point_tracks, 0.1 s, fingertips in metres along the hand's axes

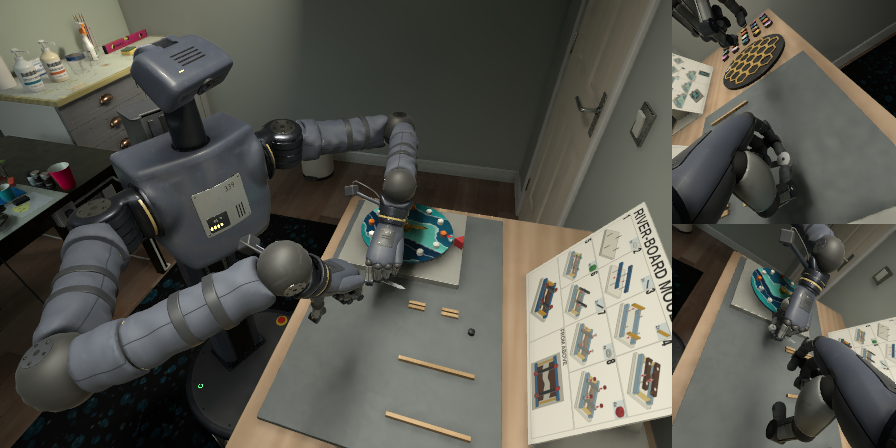R -5 147 698, 5 77 64, 62 -53 58, 28, tips 16 18 106, 16 77 107, 6 44 74, -10 40 66, -21 39 59. L 85 124 883, -4 75 66, 28 -62 73, 5, tips 18 -33 106, 18 -60 108, 7 -45 64, -10 -42 57, -22 -41 52. Base. Camera 742, -5 -77 -64
0: (328.4, 256.8, 0.621)
1: (323.9, 312.0, 0.684)
2: (340.2, 295.1, 0.712)
3 thumb: (0.016, 0.018, 0.106)
4 index: (0.016, 0.077, 0.107)
5 middle: (0.006, 0.044, 0.074)
6 ring: (-0.010, 0.040, 0.066)
7 little: (-0.021, 0.039, 0.059)
10: (378.1, 239.2, 0.804)
11: (373.0, 272.9, 0.892)
12: (370.8, 280.8, 0.874)
13 thumb: (0.018, -0.033, 0.106)
14 index: (0.018, -0.060, 0.108)
15 middle: (0.007, -0.045, 0.064)
16 ring: (-0.010, -0.042, 0.057)
17 little: (-0.022, -0.041, 0.052)
base: (0.000, 0.000, 0.000)

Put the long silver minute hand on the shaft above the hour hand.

0: (328.4, 256.6, 0.621)
1: (324.0, 311.8, 0.684)
2: (340.2, 294.9, 0.712)
3 thumb: (0.016, 0.017, 0.106)
4 index: (0.016, 0.077, 0.108)
7 little: (-0.021, 0.039, 0.060)
10: (387.1, 219.0, 0.822)
11: (380.8, 254.8, 0.908)
12: (379.5, 260.6, 0.893)
13 thumb: (0.018, -0.036, 0.105)
14 index: (0.019, -0.055, 0.106)
15 middle: (0.007, -0.045, 0.065)
16 ring: (-0.010, -0.043, 0.057)
17 little: (-0.021, -0.041, 0.052)
